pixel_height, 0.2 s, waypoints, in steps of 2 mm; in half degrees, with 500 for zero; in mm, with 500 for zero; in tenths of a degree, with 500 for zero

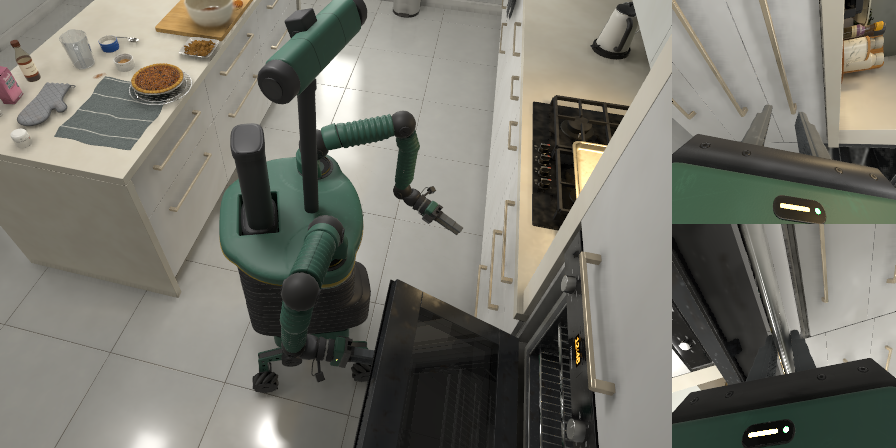R 141 1374 610, 98 14 -11, -14 99 4, 22. L 477 1471 1179, 80 27 -54, -1 -89 -46, 36. Base. Camera 2273, 1 77 63, 100 -1 0

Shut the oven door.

R389352477499500496479 L457229401 B500500500
